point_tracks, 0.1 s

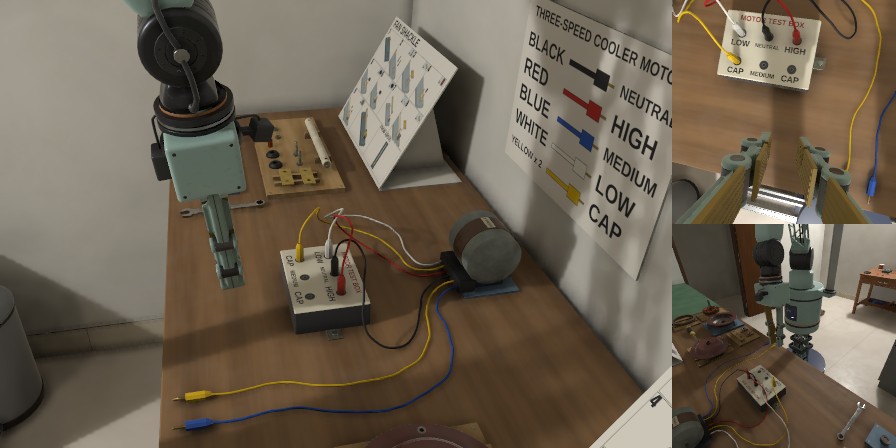R -151 55 860, 4 75 66, 25 63 -73, 34. Camera 651, 1 -84 -54
0: (213.5, 195.9, 0.781)
1: (225.6, 249.4, 0.880)
2: (230.3, 275.2, 0.841)

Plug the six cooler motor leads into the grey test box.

0: (221.8, 211.6, 0.761)
1: (218.0, 267.3, 0.854)
2: (220.7, 294.7, 0.814)
